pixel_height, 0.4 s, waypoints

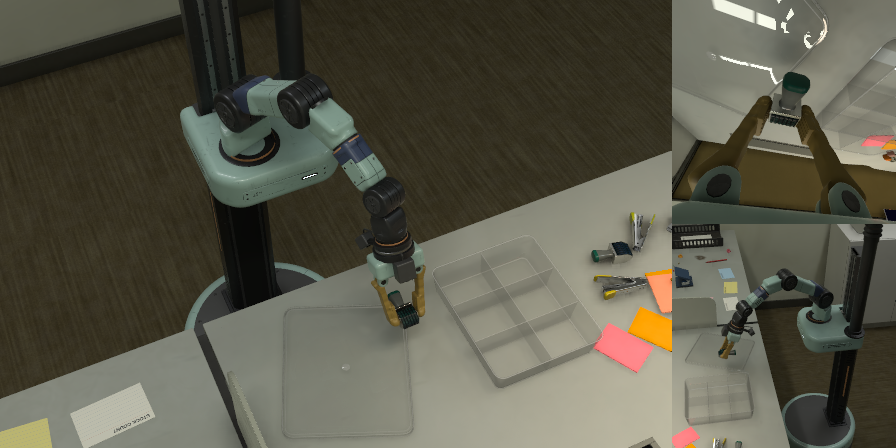R 83 1367 946, 16 92 -35, 92 -1 40, 31. Camera 1463, -2 77 64, 100 3 0

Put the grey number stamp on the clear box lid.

R360342083500500501489
